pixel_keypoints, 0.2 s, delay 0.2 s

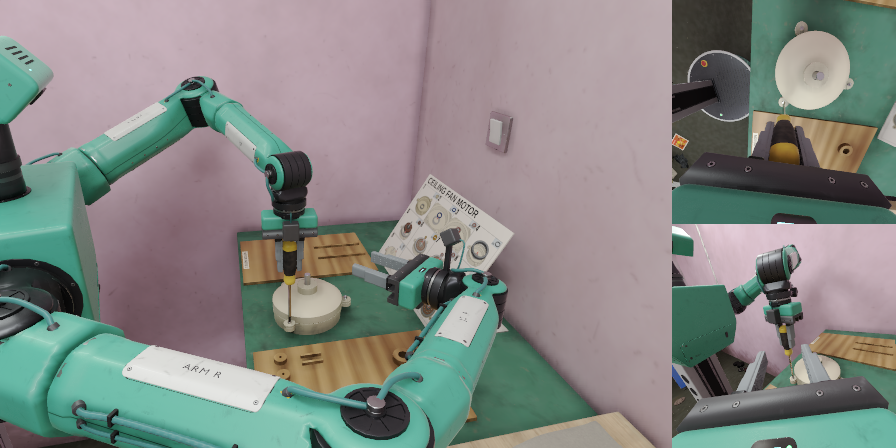R 59 74 792, -80 -23 56, 60 -32 73, 50. L -99 87 926, -4 91 40, 98 -5 19, 29. Base. Camera 651, 2 -91 -41

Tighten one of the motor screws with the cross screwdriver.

R591589500520570500542548500 L453481500457552513448564488 B500500500
